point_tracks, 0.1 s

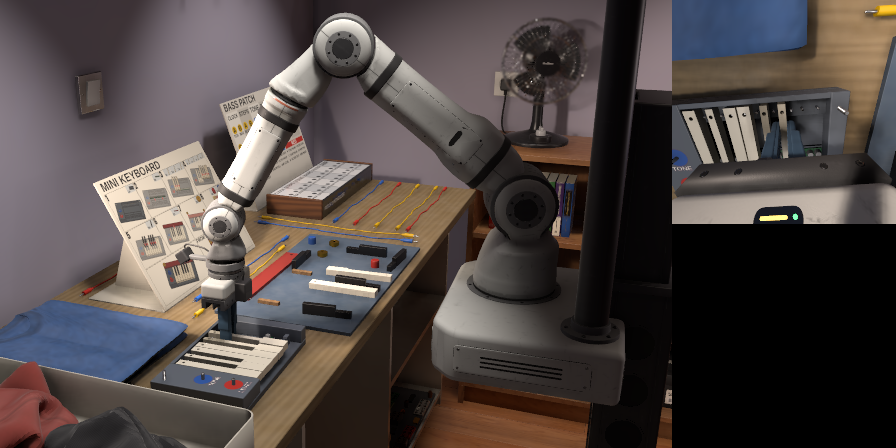R -200 205 1523, 0 95 32, 31 -30 90, 9. Base. Camera 718, 0 -95 -32
0: (224.8, 273.4, 1.485)
1: (223.9, 336.7, 1.510)
2: (230.6, 330.3, 1.536)
base: (0.000, 0.000, 0.000)

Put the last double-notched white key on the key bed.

0: (224.8, 274.5, 1.486)
1: (224.9, 336.8, 1.515)
2: (229.6, 332.3, 1.533)
